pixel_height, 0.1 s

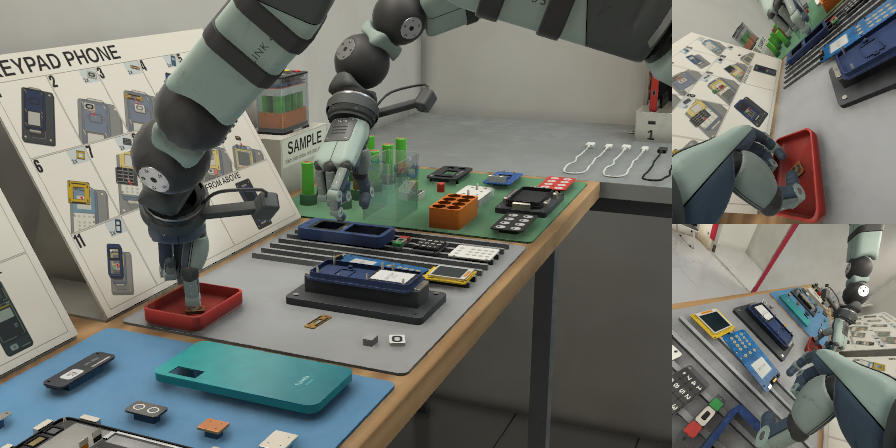R 16 300 1089, 9 99 -5, -44 0 -90, 35, tips 13 7 93, 13 72 94, 5 36 62, -8 33 55. L -155 339 905, -1 100 1, 18 1 -98, 10, tips 15 -24 91, 14 -55 92, 5 -37 62, -8 -34 55. Base. Camera 354, -1 28 96, 100 2 0

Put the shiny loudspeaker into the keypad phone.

R353214054500500500501t500499501i500500500m500500499r500500499 L199278040500498500503t500502500i500498500m500500500r500500500 B500500500
